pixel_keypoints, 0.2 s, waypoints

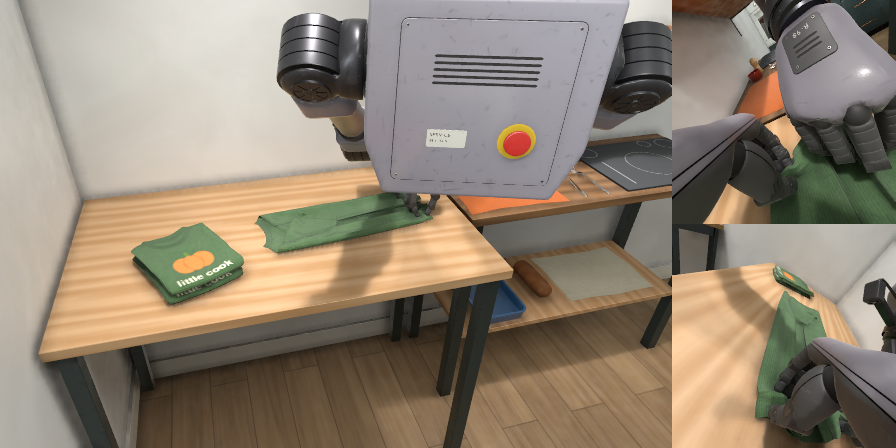R 240 -36 1409, -1 88 48, -99 6 -13, 17, tips 16 27 125, 21 58 126, 5 60 125, -12 56 122, -30 58 110. L 199 -92 1495, 6 87 49, -87 29 -40, 10, tips 15 -33 125, 21 -57 126, 5 -59 125, -12 -60 121, -31 -59 109. Base. Camera 756, 1 -84 -55

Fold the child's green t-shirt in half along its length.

R586424499587482498577483499t499507500i500495500m500496501r501494500l501494500 L564400499561457500567454498t500495500i499506500m500505500r500505500l501505500 B500500500
